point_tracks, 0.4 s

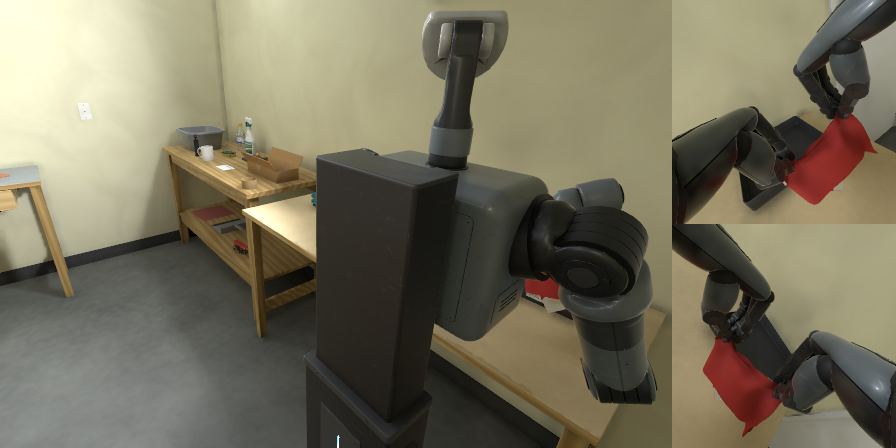R 624 85 891, 14 93 34, 54 -36 77, 0, tips 17 32 123, 23 47 124, 6 45 124, -13 47 121. L 559 81 975, 31 94 15, -88 34 -33, 0, tips 16 -34 122, 23 -46 123, 6 -44 123, -13 -47 121. Base. Camera 1448, 2 -92 -40
0: (584.7, 212.0, 0.851)
1: (580.1, 258.1, 0.884)
2: (580.1, 254.8, 0.899)
3: (0.017, 0.032, 0.123)
4: (0.023, 0.047, 0.124)
5: (0.006, 0.045, 0.124)
6: (-0.013, 0.047, 0.121)
10: (526.3, 211.4, 0.957)
11: (533.5, 253.5, 0.972)
12: (538.5, 250.9, 0.978)
13: (0.016, -0.034, 0.122)
14: (0.023, -0.046, 0.123)
15: (0.006, -0.044, 0.123)
16: (-0.013, -0.047, 0.121)
base: (0.000, 0.000, 0.000)

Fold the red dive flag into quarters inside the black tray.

0: (574.3, 204.9, 0.867)
1: (581.8, 251.8, 0.878)
2: (581.5, 249.1, 0.894)
3: (0.021, 0.065, 0.108)
4: (0.022, 0.027, 0.114)
5: (0.006, 0.038, 0.118)
10: (519.4, 215.7, 0.977)
11: (535.2, 256.6, 0.970)
12: (540.0, 253.7, 0.977)
13: (0.021, -0.064, 0.108)
14: (0.022, -0.027, 0.113)
15: (0.006, -0.037, 0.118)
16: (-0.012, -0.047, 0.121)
